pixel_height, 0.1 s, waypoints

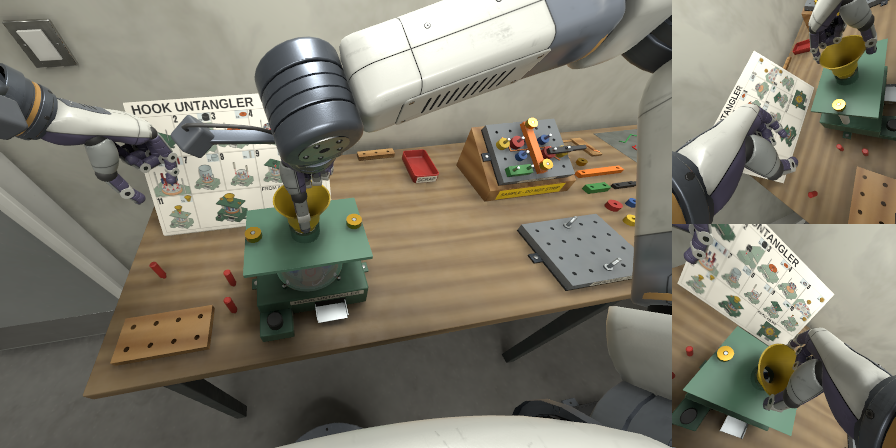R -54 295 309, 0 100 0, -17 0 98, 58, tips 15 -3 125, 16 96 126, 6 44 71, -10 40 63, -21 39 57. L -272 266 311, 0 100 0, -58 0 -81, 22, tips 15 -21 124, 15 -72 125, 6 -43 75, -10 -40 66, -22 -39 60. Base. Head -10 49. Camera 523, 0 75 66, 100 0 0

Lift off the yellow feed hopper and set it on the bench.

R335183253500500500484t500515501i500486501m500500496r500500496l500500497 L153185258500500500501t500500500i500500500m500500500r500500500l501500500 B500501500 E495500
